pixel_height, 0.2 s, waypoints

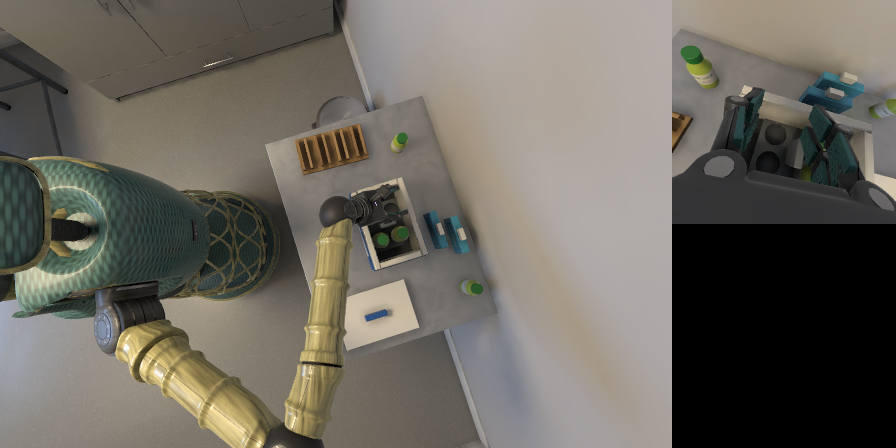R 150 981 139, 67 71 22, 32 -1 -95, 58. Base. Camera 1154, -1 100 8, 100 1 0

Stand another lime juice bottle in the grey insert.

R396178178501503500500 B500500500
